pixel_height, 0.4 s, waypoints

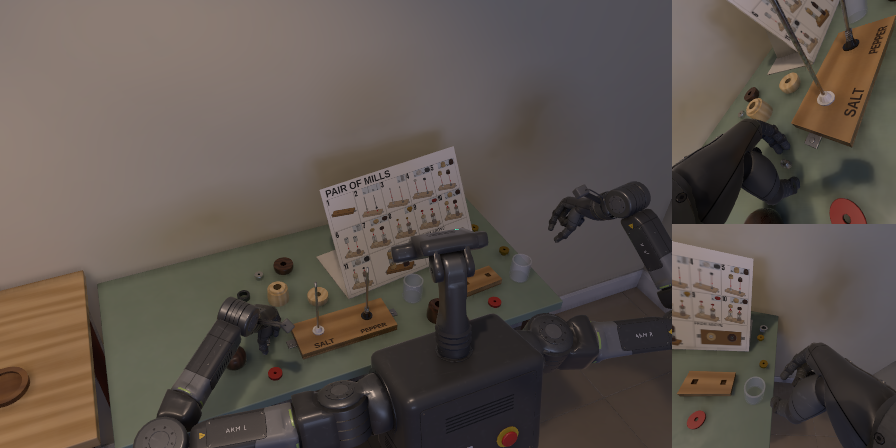R 535 988 1174, -39 92 -2, -6 0 100, 16, tips 15 25 124, 15 69 125, 6 44 74, -10 40 66, -21 39 59. L -188 1146 966, 0 100 0, -23 0 -97, 43, tips 16 -18 124, 24 -75 125, 7 -77 125, -10 -40 66, -22 -39 59. Base. Camera 1164, -1 63 78, 100 2 0

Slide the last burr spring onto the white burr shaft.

R554231175500500500499t500500500i500500500m500500500r500500500l500500499 L268338025500500500502t500501500i500499500m500500500r500499500l500500500 B500500500
